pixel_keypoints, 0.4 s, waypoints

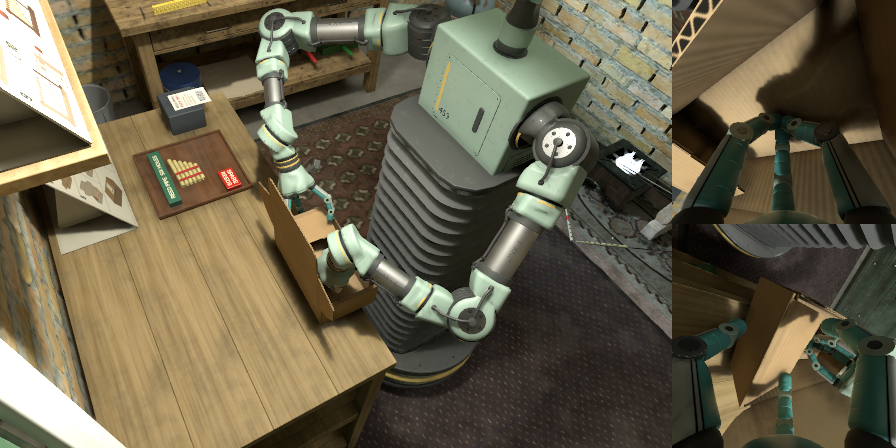R -70 -10 1240, 29 85 44, 37 33 -87, 92, tips 0 -55 146, 48 27 146, -44 27 147. L -22 139 1206, -20 39 90, 43 86 -28, 0, tips 0 4 145, 6 -5 146, -5 -5 147. Base. Camera 1860, 7 -61 -79

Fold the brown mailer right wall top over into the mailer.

R456432500464485498477505504t500504500i496498500m501497500 L500562506495598502487570510t500478485i471519475m529519474 B500500500
